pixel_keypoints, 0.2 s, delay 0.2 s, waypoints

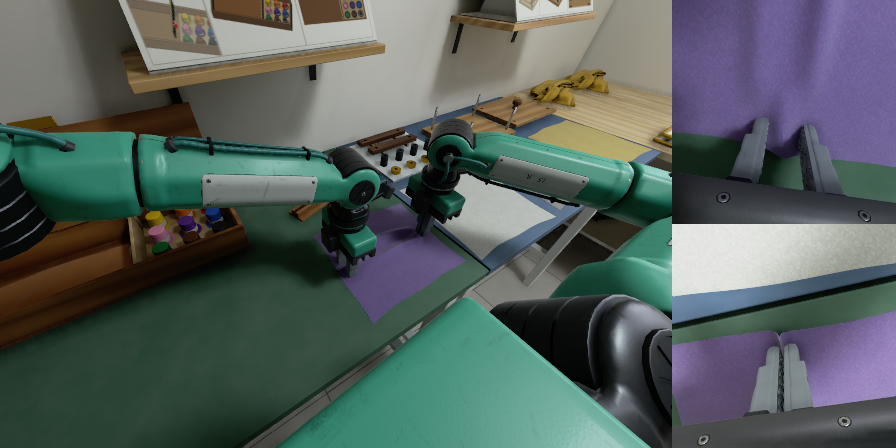R 197 12 615, -1 71 70, 49 61 -62, 2. L 21 82 543, 1 72 70, 49 61 -63, 27. Base. Head -35 44. Camera 450, 0 -72 -70

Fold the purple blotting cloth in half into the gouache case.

R599444502582503502588512502 L511496501514571504505550496 B500500499 E501500
